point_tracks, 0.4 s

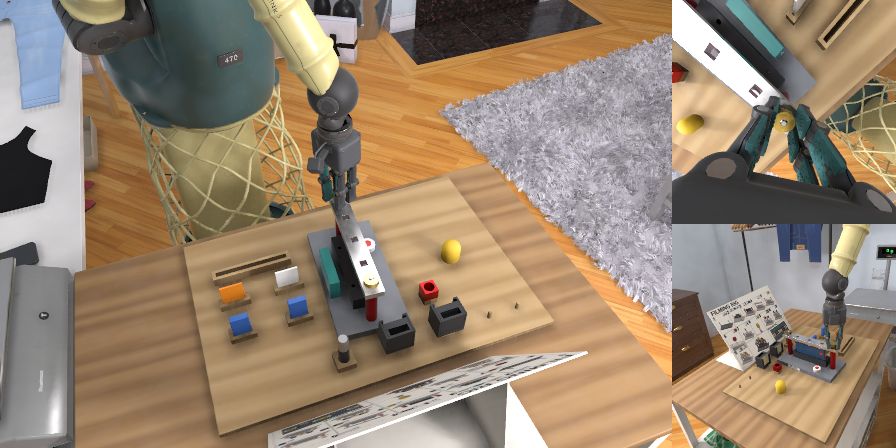R 6 -62 1074, 5 68 73, -68 -51 53, 23. Base. Camera 894, -4 -69 -73
0: (335.1, 144.0, 0.987)
1: (345.5, 197.1, 1.063)
2: (330.7, 186.7, 1.085)
base: (0.000, 0.000, 0.000)

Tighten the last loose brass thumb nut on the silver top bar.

0: (335.1, 143.6, 0.986)
1: (347.8, 197.9, 1.060)
2: (328.5, 185.1, 1.088)
